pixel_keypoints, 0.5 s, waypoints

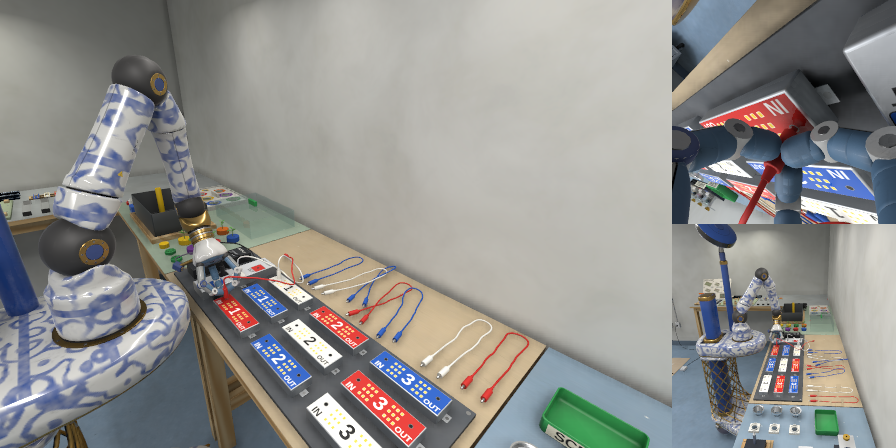R -290 181 848, 41 91 -9, 49 -13 86, 6, tips 0 -11 133, 7 3 129, -11 10 133. Base. Camera 538, 1 -93 -37

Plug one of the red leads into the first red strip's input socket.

R377531486383601493394595501t500498500i501501500m499501500 B500500500
